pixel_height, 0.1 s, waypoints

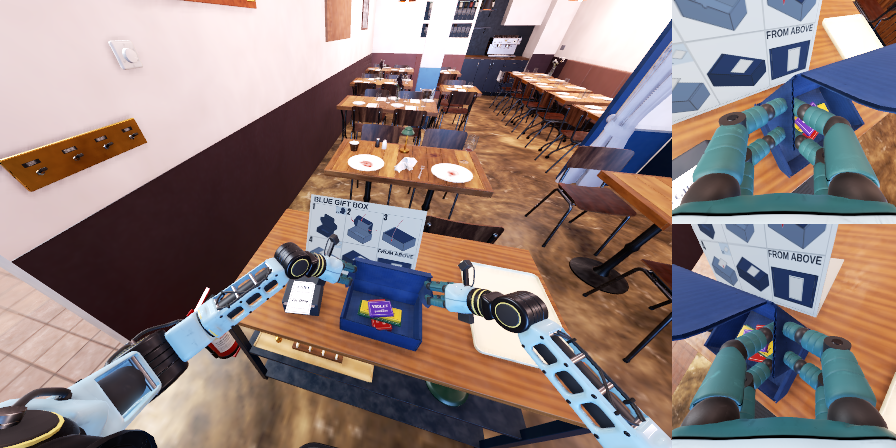R 266 558 350, -37 69 63, 93 29 23, 0, tips 19 -7 131, 19 6 130, -19 6 129, -19 -6 131. L 39 557 412, 63 69 36, 69 -29 -67, 0, tips 18 9 131, 19 -4 129, -19 -5 129, -19 7 131. Base. Camera 741, 0 66 75, 100 0 0

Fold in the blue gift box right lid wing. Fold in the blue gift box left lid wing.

R426290181503517512500t500530478i500462468m500464471r500540464 L351273182497483488500t500472481i500536470m500537469r500459465 B500500500
